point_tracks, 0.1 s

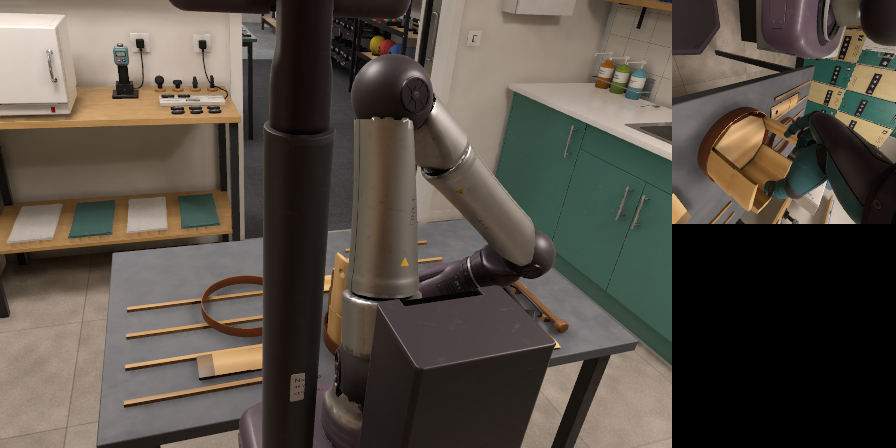R 144 139 976, -32 14 94, -83 44 -35, 49, tips 15 3 124, 15 91 126, 6 44 75, -10 40 66, -22 39 59. Base. Camera 729, 7 -88 -47
0: (447.7, 298.1, 0.864)
1: (428.2, 289.7, 0.989)
2: (398.8, 308.3, 0.964)
3: (0.015, 0.003, 0.124)
4: (0.015, 0.091, 0.126)
5: (0.006, 0.044, 0.075)
6: (-0.010, 0.040, 0.066)
7: (-0.022, 0.039, 0.059)
base: (0.000, 0.000, 0.000)

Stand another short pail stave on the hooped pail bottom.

0: (459.7, 290.5, 0.867)
1: (435.3, 281.3, 0.991)
2: (411.3, 306.5, 0.966)
4: (0.015, 0.090, 0.126)
7: (-0.022, 0.039, 0.060)
